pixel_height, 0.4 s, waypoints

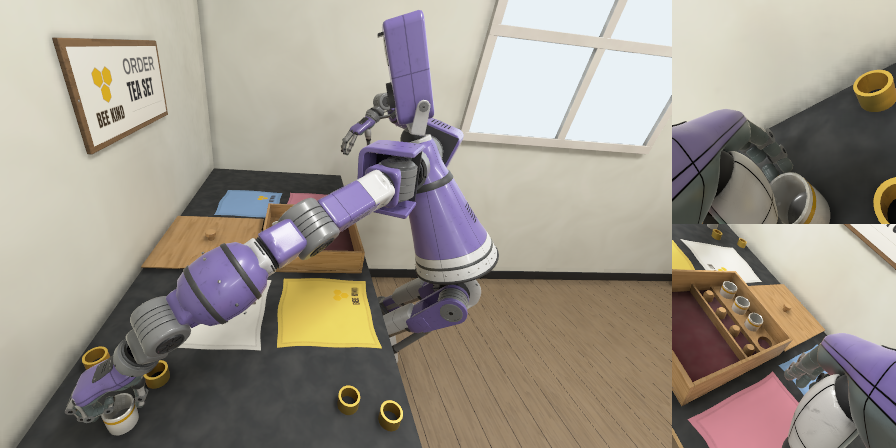R 129 366 1291, 0 100 0, -86 0 -51, 96, tips 15 -12 123, 21 106 124, 4 106 125, -13 107 122. L -340 596 328, 0 100 0, 95 0 30, 54, tips 15 -12 125, 24 -81 125, 6 -81 125, -10 -40 66. Base. Camera 648, 5 49 87, 100 -10 0

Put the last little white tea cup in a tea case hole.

Rt500500500i500500500m500500500r500500500 L116405053500501499489t500498500i500508500m500508500r500500500 B500500500
